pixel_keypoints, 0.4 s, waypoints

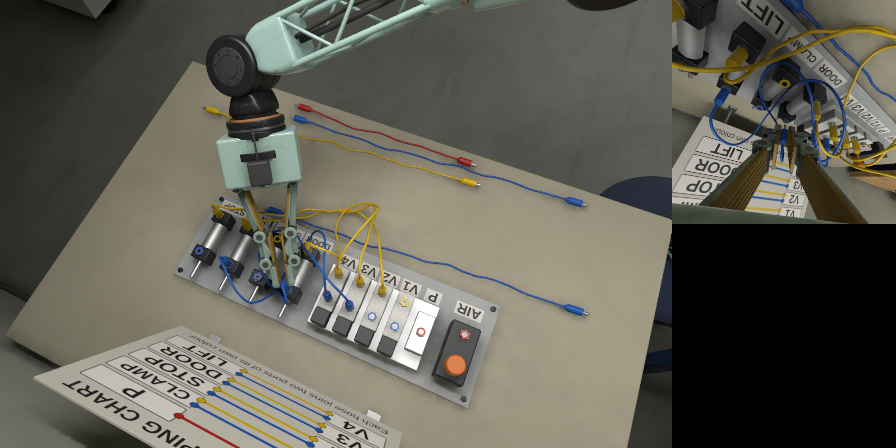R -92 81 776, 12 93 34, 99 -13 0, 12. Camera 839, -8 -37 -92

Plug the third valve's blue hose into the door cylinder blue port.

R435473507441571507452569507
